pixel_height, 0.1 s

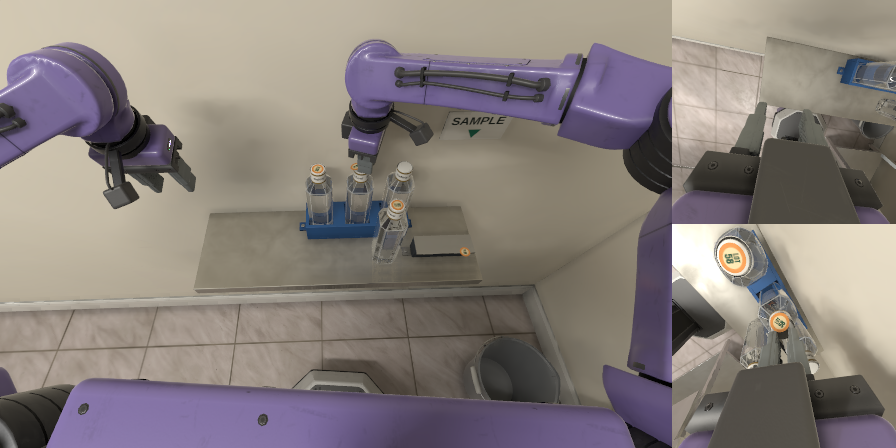R 61 455 421, 4 99 13, 30 -14 94, 13. L -274 402 329, -1 98 21, 100 0 3, 44. Base. Head 3 59. Camera 705, 0 85 52, 100 0 0

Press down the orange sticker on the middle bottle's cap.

R367163249 L172181302 B500500500 E500500
